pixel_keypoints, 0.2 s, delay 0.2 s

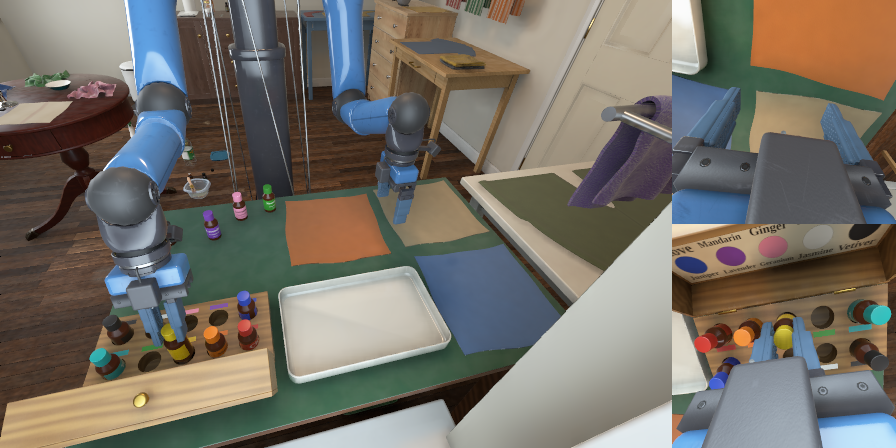R -260 170 483, 6 92 38, -97 14 -20, 21. L 132 -46 740, -3 74 67, -25 -66 71, 94. Base. Camera 569, 3 -74 -67

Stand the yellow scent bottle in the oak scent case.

R314566512342661507329666516 L562404500 B500500500
